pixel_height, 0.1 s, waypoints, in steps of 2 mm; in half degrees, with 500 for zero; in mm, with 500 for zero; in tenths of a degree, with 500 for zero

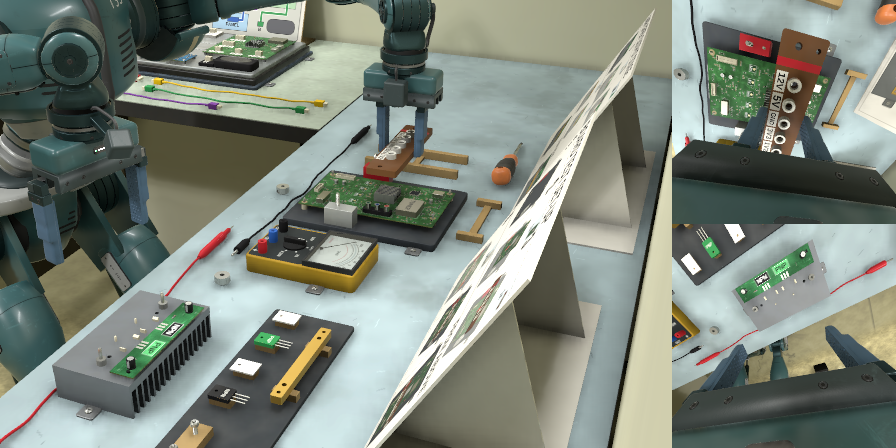R -270 453 868, 0 100 0, -61 0 -80, 110. L 100 497 1236, 1 100 0, 93 -1 -38, 45. Base. Camera 1413, 0 46 89, 100 0 0

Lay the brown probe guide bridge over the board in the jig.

R097230480500500500500 L371147453500500501490 B500500500
